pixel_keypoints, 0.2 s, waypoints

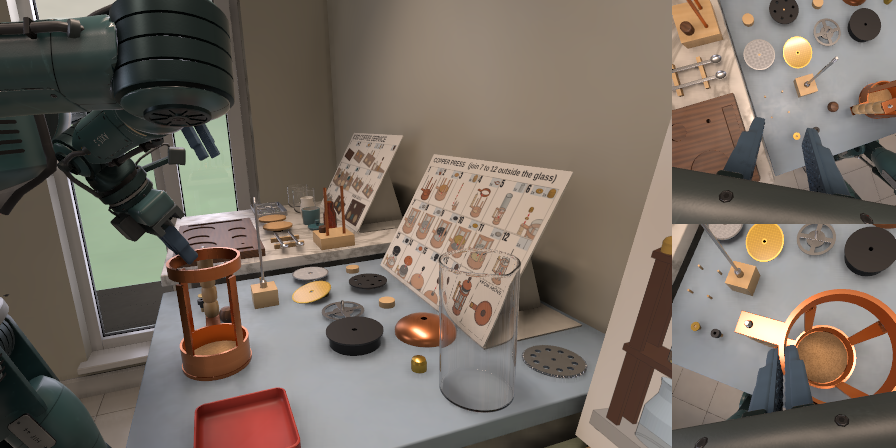R -236 47 678, 41 70 58, 73 13 -67, 5. L -272 -151 912, 46 88 12, -22 25 -94, 38. Base. Camera 367, -6 -97 -24

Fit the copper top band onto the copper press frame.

R299465503346546508356551497 L343315500 B500500500
